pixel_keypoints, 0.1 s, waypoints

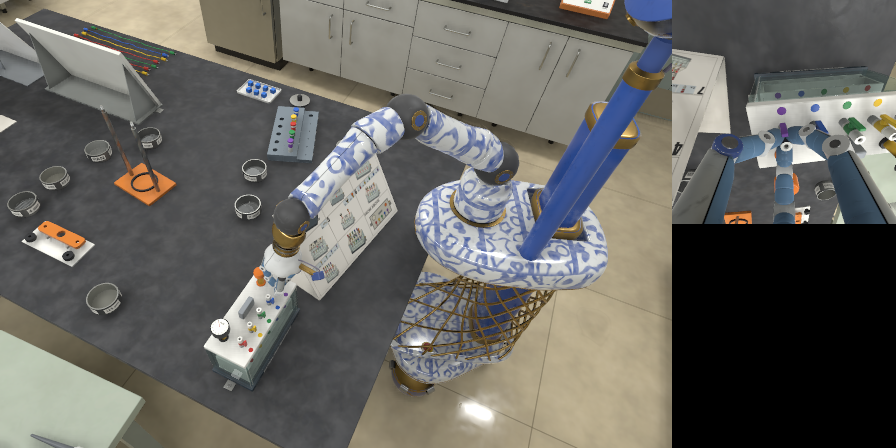R -140 147 1089, -20 64 74, -83 29 -48, 5, tips 0 -8 144, 9 5 146, -10 6 146. Base. Camera 1924, 4 -63 -78

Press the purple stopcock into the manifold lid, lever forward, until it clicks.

R448546501447586502436592499t500515491i476486482m522486484 B500500499
